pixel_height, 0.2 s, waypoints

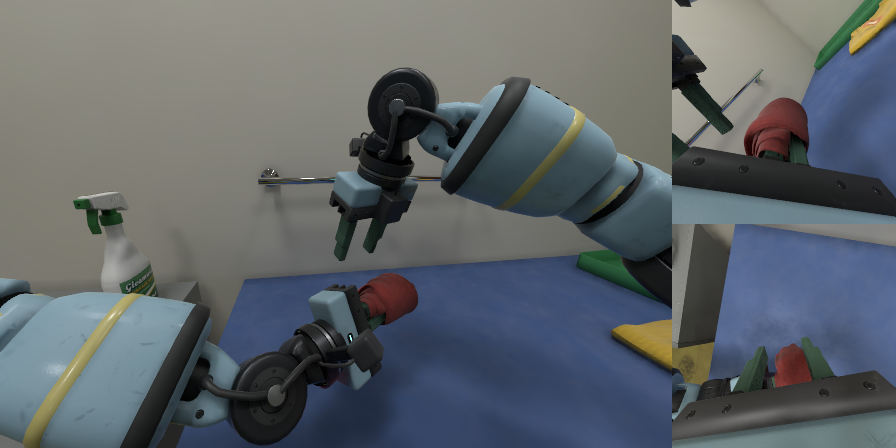R 32 154 351, -22 94 26, 83 4 56, 48. L 82 222 313, 74 -5 67, 31 91 -27, 4. Base. Head -8 18. Camera 374, 0 31 95, 100 0 0

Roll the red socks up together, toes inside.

R359241230496512500503 L389298152500500500496 B500500500
